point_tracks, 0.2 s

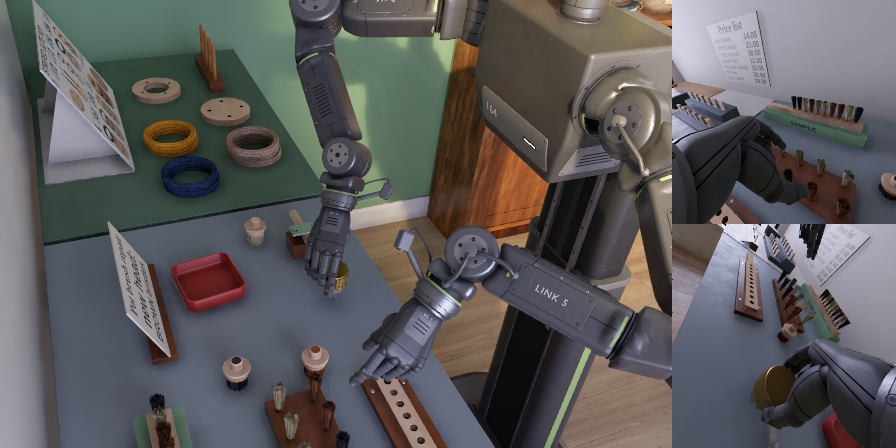R -4 85 1186, -6 79 61, -26 57 -78, 49, tips 13 8 105, 17 71 105, 3 69 106, -10 61 102, -23 64 92. L 36 181 885, -57 54 62, 30 -56 77, 33, tips 13 -8 105, 13 -71 106, 5 -37 62, -9 -33 55, -18 -33 50. Base. Camera 1707, 6 -79 -60
0: (336.7, 216.6, 1.114)
1: (337.6, 258.8, 1.213)
2: (327.2, 283.4, 1.159)
3: (0.013, 0.008, 0.105)
4: (0.017, 0.071, 0.105)
5: (0.003, 0.069, 0.106)
6: (-0.010, 0.061, 0.102)
7: (-0.023, 0.064, 0.092)
10: (421.1, 319.1, 0.811)
11: (367.3, 346.3, 0.905)
12: (356.6, 375.2, 0.865)
13: (0.013, -0.008, 0.105)
14: (0.013, -0.071, 0.106)
15: (0.005, -0.037, 0.062)
16: (-0.009, -0.033, 0.055)
17: (-0.018, -0.033, 0.050)
base: (0.000, 0.000, 0.000)

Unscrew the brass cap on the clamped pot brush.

0: (336.4, 216.8, 1.114)
1: (345.9, 260.3, 1.212)
2: (318.4, 282.1, 1.162)
3: (0.014, 0.001, 0.104)
4: (0.017, 0.078, 0.105)
5: (0.003, 0.077, 0.106)
6: (-0.010, 0.071, 0.102)
7: (-0.023, 0.073, 0.092)
10: (420.8, 319.2, 0.811)
11: (367.1, 346.4, 0.905)
12: (356.5, 375.3, 0.865)
15: (0.006, -0.037, 0.063)
17: (-0.017, -0.033, 0.050)
